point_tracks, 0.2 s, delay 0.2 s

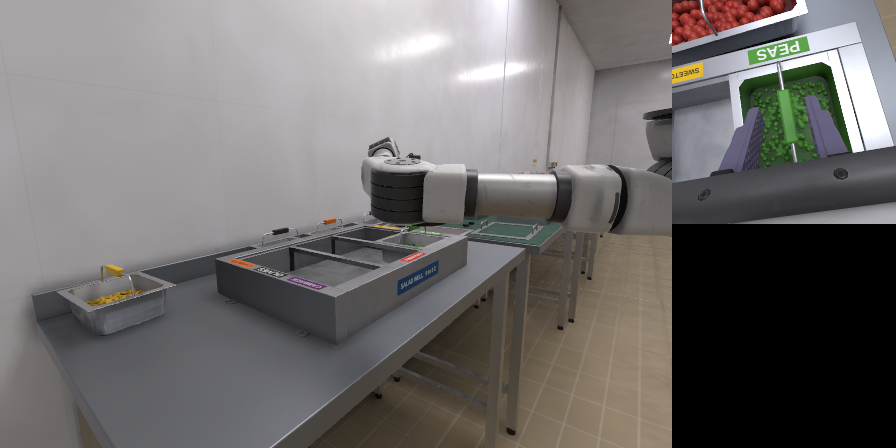R 221 -32 985, 46 64 62, 75 10 -65, 40. Base. Camera 312, -2 -98 -17
0: (397.2, 182.2, 0.911)
1: (402.4, 211.2, 1.004)
2: (421.0, 212.7, 0.965)
base: (0.000, 0.000, 0.000)

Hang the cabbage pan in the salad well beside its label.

0: (397.2, 181.9, 0.911)
1: (402.4, 210.9, 1.004)
2: (420.9, 212.4, 0.965)
base: (0.002, -0.002, 0.000)
